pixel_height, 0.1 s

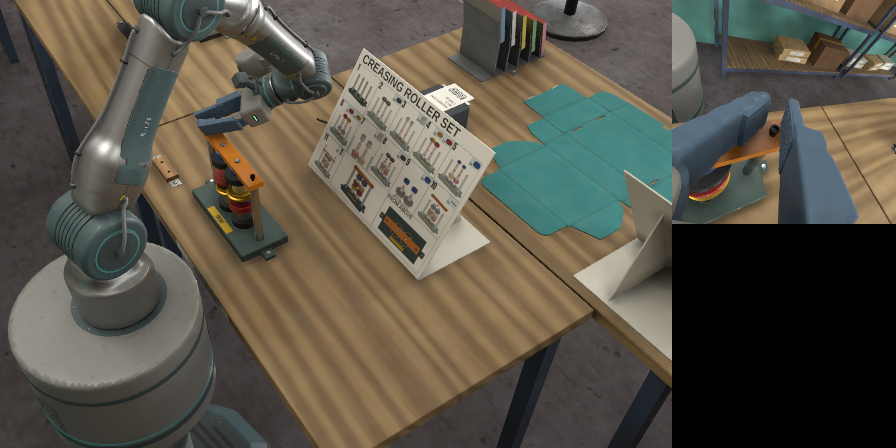R -275 905 1190, -90 43 0, -5 -11 99, 16. Base. Camera 1111, 0 71 70, 100 0 0

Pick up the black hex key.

R202115211 B500500500
